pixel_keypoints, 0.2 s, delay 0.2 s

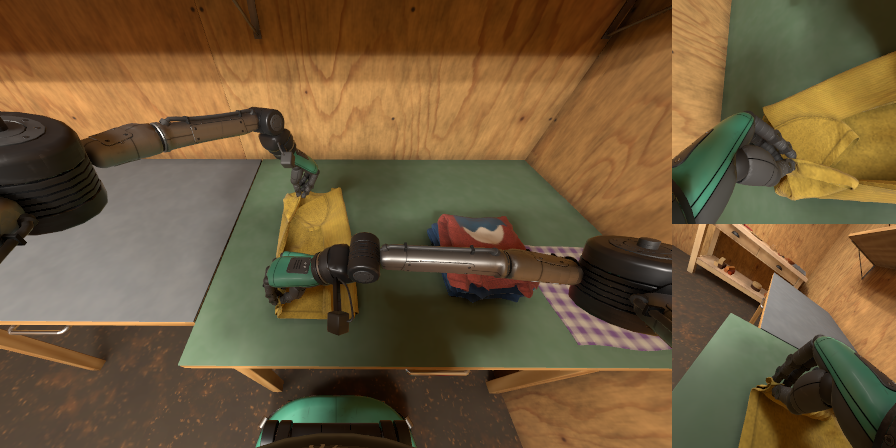R -119 153 466, -33 64 69, -93 -34 -12, 0, tips 16 39 124, 24 51 125, 6 49 126, -13 47 122, -28 49 109. L -100 -91 641, -26 66 71, -86 17 -48, 0, tips 16 -42 124, 23 -53 126, 3 -51 125, -13 -47 122, -28 -49 109. Base. Head 0 40. Camera 1293, 0 -68 -74

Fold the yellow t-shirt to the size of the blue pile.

R463569520452612513443608511t503530485i496485493m500489494r500500500l500501500 L486408534472460527478459527t503469484i496518492m501507496r500499500l500500500 B500500500
